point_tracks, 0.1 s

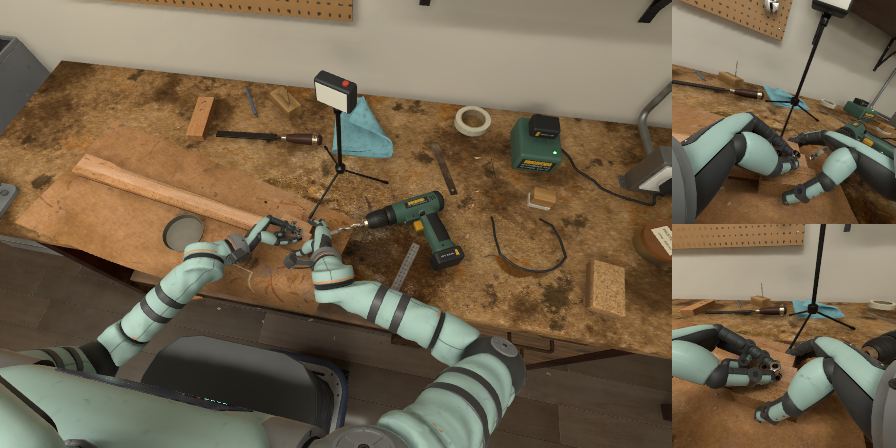R -79 34 801, -61 6 79, 42 -82 39, 67, tips 12 0 104, 18 79 106, 3 79 106. L -94 26 776, 91 23 36, -5 89 -45, 0, tips 12 -31 105, 14 -48 106, 5 -37 60. Base. Camera 750, -4 -45 -89
0: (332.5, 235.7, 0.707)
1: (292.8, 253.2, 0.784)
2: (309.8, 222.3, 0.818)
3: (0.012, 0.000, 0.104)
4: (0.018, 0.079, 0.106)
5: (0.003, 0.079, 0.106)
10: (240.6, 222.4, 0.733)
11: (293.2, 238.5, 0.772)
12: (294.1, 230.5, 0.781)
13: (0.012, -0.031, 0.105)
14: (0.014, -0.048, 0.106)
15: (0.005, -0.037, 0.060)
base: (0.000, 0.000, 0.000)

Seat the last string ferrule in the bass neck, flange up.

0: (332.5, 235.7, 0.705)
1: (294.3, 250.4, 0.786)
2: (308.4, 224.8, 0.814)
3: (0.014, 0.025, 0.104)
4: (0.017, 0.060, 0.106)
5: (0.004, 0.070, 0.105)
10: (242.1, 223.2, 0.735)
11: (294.5, 239.3, 0.773)
12: (295.4, 231.3, 0.782)
13: (0.013, -0.034, 0.104)
14: (0.014, -0.045, 0.105)
